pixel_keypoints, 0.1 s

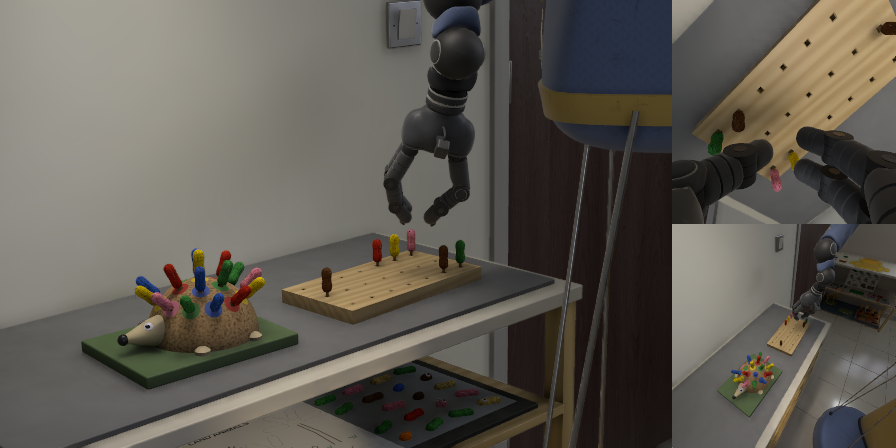R 131 -23 1767, -18 86 47, -98 -20 -1, 18, tips 0 -21 177, 15 20 178, -15 20 178. Base. Camera 1357, -3 -97 -25

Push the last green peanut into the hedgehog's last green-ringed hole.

R625385510620486513594478513t500500500i500500500m500500500 B500500500
